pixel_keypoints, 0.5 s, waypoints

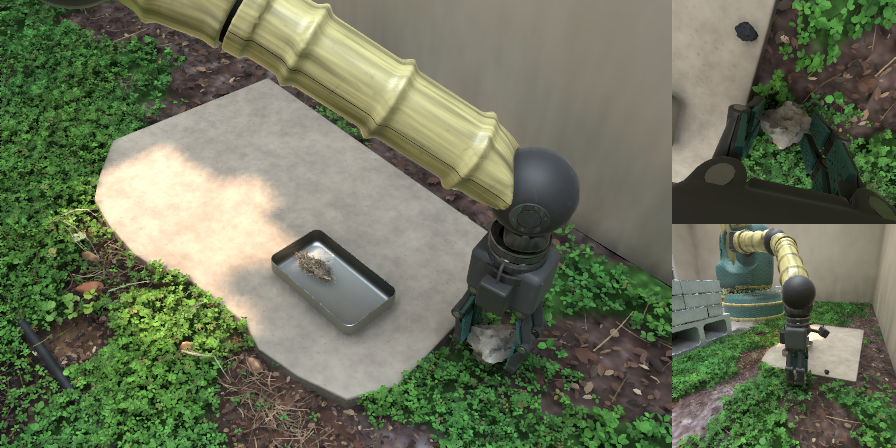R 191 134 833, 0 72 70, 79 43 -44, 58. Camera 721, 1 -72 -69

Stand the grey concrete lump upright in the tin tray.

R611473476576563478622607478
